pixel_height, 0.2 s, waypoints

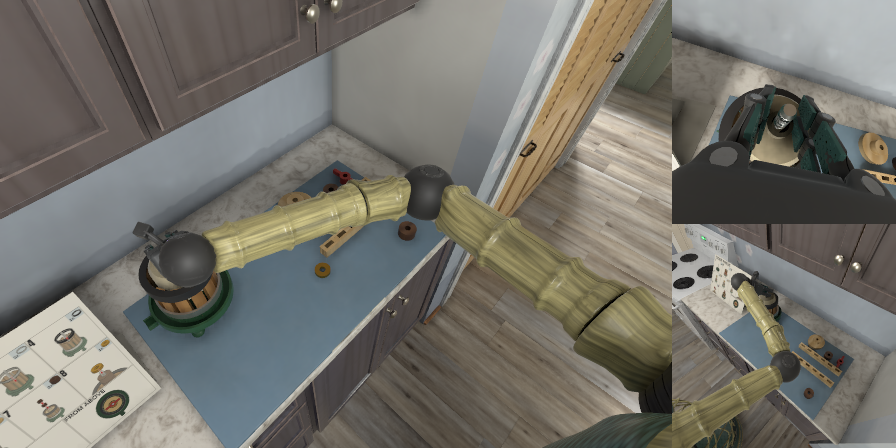R -360 670 469, -53 65 54, 70 -2 71, 33. Base. Camera 923, 0 78 63, 100 0 0

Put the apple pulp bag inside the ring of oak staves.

R170258219499500499467 B500500500
